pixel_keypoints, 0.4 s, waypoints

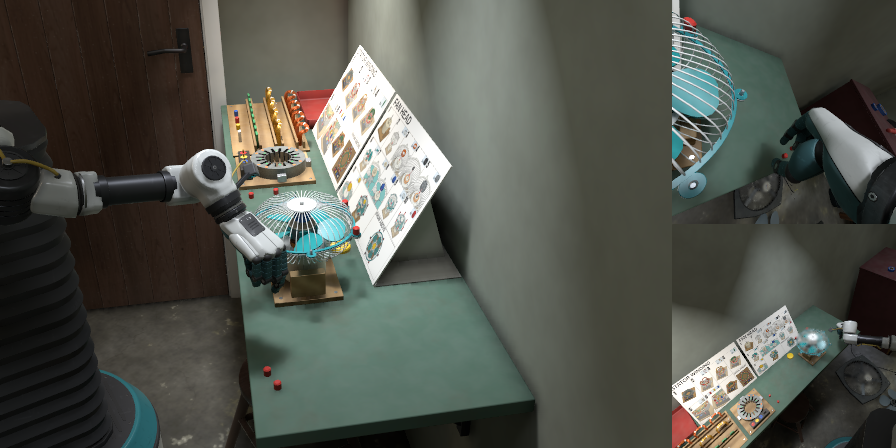R -125 106 1260, 0 89 47, 86 24 -45, 13, tips 15 27 124, 15 67 125, 6 43 74, -10 41 66, -22 39 60. Base. Camera 848, -1 -87 -50

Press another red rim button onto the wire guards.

R428616460425697464439704467t500500499i500500500m500500500l500500500 B500500500
